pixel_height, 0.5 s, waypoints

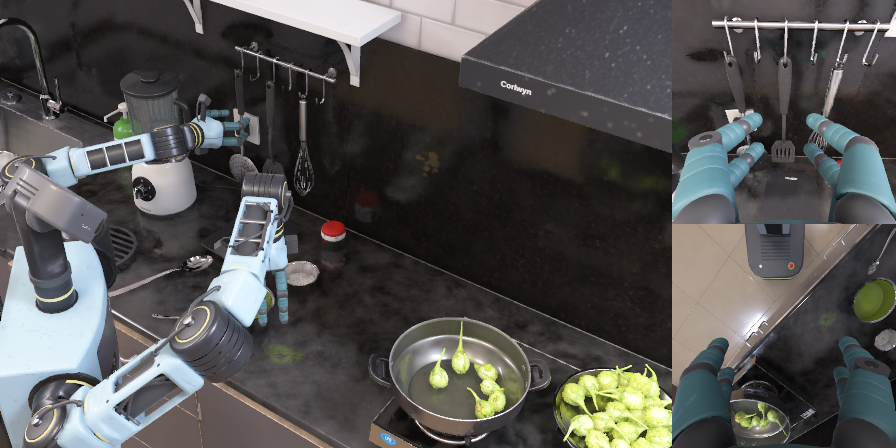R -112 1038 1174, 0 100 0, -16 0 99, 112, tips 19 -66 131, 19 66 131, -19 66 131, -19 -66 131. L -232 1028 1759, 55 26 79, 82 -1 -57, 45, tips 19 31 131, 19 -31 132, -19 -31 131, -19 31 131. Camera 1372, 1 60 80, 100 -1 0

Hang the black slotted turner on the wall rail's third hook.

R268292334500500500500 L219127358500500500500t500500500i500500500m500500500r500500500
